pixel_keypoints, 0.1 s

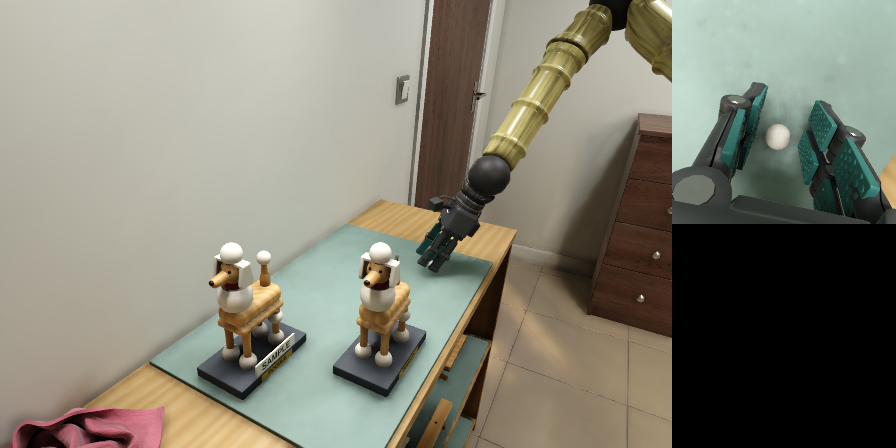R 222 76 1059, -47 78 41, 10 -42 90, 41. Camera 549, 2 -91 -42

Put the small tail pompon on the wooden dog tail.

R620488501592557501590539501
